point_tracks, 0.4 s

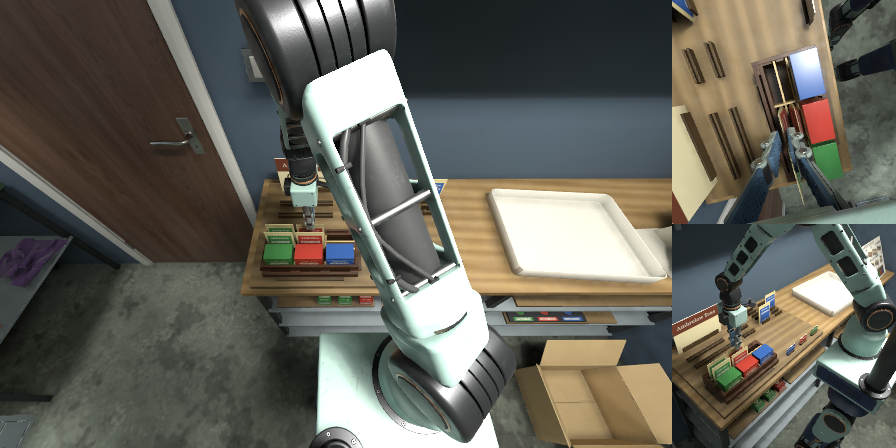R -76 -10 765, 1 57 82, 0 82 -57, 14. Base. Head 0 55. Camera 1581, 0 -57 -82
0: (305.4, 192.7, 0.667)
1: (309.8, 215.1, 0.775)
2: (309.1, 224.5, 0.755)
base: (0.000, 0.000, 0.000)
head: (-0.001, 0.960)

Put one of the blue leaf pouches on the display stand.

0: (323.1, 181.9, 0.664)
1: (325.0, 205.6, 0.773)
2: (324.7, 215.5, 0.752)
